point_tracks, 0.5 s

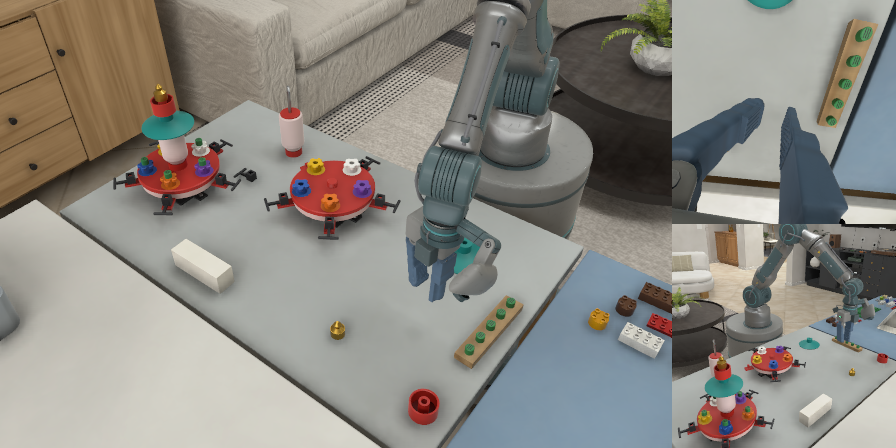R 169 114 1060, 2 74 67, 66 50 -56, 26. Base. Camera 1640, -3 -74 -67
0: (440.4, 238.8, 0.980)
1: (423.6, 281.9, 1.073)
2: (443.8, 297.0, 1.047)
base: (0.000, 0.000, 0.000)

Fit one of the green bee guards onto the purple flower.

0: (485.4, 290.5, 0.942)
1: (463.9, 331.7, 1.035)
2: (487.4, 347.0, 1.010)
